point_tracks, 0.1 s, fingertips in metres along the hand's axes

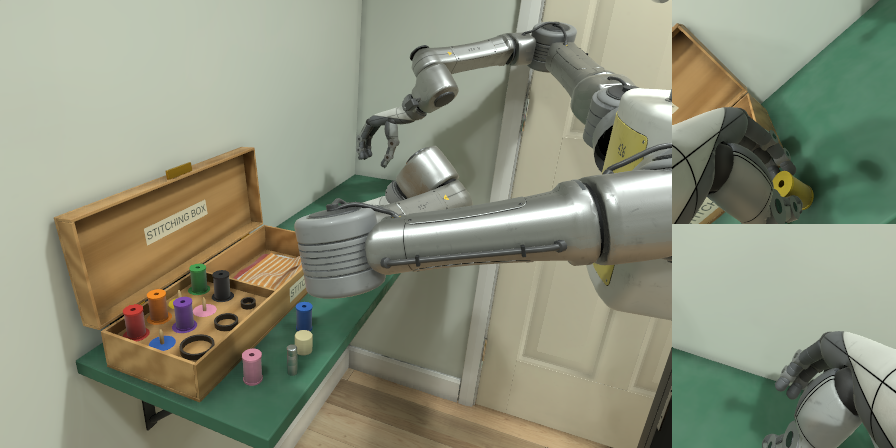R 95 -166 1246, -22 91 36, -75 -40 53, 47, tips 13 19 134, 25 82 136, 7 82 136, -12 83 132. L 57 63 1018, -11 92 37, 88 26 -39, 22, tips 16 -32 134, 25 -70 135, 7 -71 135, -11 -65 132. Base. Camera 498, 3 -92 -39
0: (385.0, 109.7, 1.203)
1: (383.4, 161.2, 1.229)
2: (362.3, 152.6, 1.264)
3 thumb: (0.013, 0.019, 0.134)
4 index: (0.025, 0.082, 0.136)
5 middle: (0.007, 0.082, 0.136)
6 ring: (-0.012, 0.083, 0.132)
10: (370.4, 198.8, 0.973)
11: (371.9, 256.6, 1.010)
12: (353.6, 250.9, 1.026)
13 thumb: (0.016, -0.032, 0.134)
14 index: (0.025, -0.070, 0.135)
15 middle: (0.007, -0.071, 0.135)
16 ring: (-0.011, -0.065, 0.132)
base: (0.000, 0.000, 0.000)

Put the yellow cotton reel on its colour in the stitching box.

0: (385.1, 109.6, 1.203)
1: (383.4, 161.2, 1.229)
2: (362.4, 152.5, 1.264)
3 thumb: (0.014, 0.019, 0.134)
10: (371.3, 189.7, 0.966)
11: (369.4, 247.3, 1.005)
12: (357.5, 243.7, 1.015)
13 thumb: (0.016, -0.040, 0.132)
14 index: (0.024, -0.066, 0.134)
15 middle: (0.007, -0.067, 0.134)
